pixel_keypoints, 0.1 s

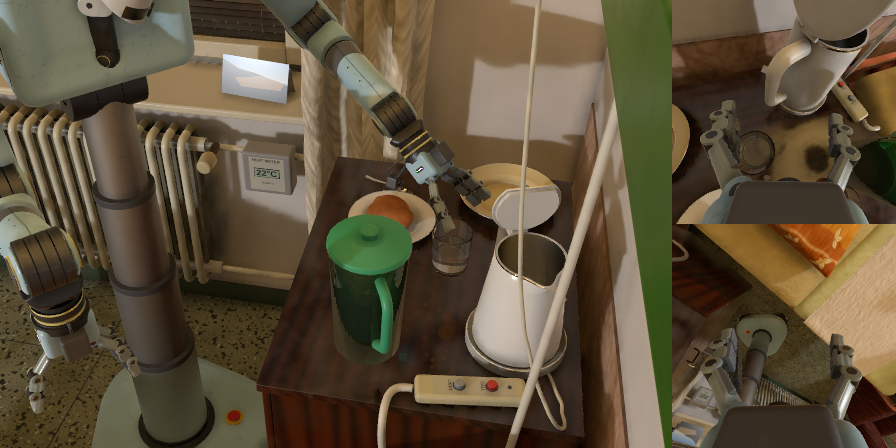R -338 221 1048, 1 77 64, -83 35 -42, 104. L 243 -15 1425, 59 80 1, -57 43 -70, 104. Camera 1075, -1 -77 -64

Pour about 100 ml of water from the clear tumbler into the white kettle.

L576419508606516515627467518
